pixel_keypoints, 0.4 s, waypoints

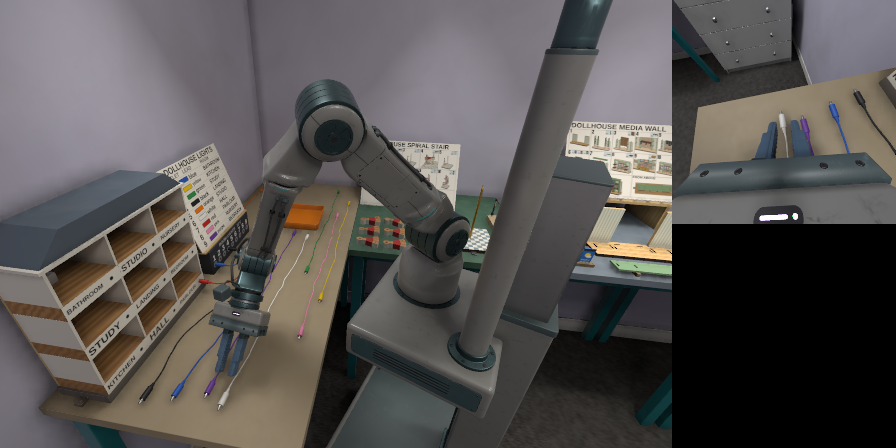R -220 290 633, -21 95 -23, -96 -15 25, 19. Base. Camera 1426, 2 -87 -49

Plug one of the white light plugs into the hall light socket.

R403653494396748493380740493 B500500500
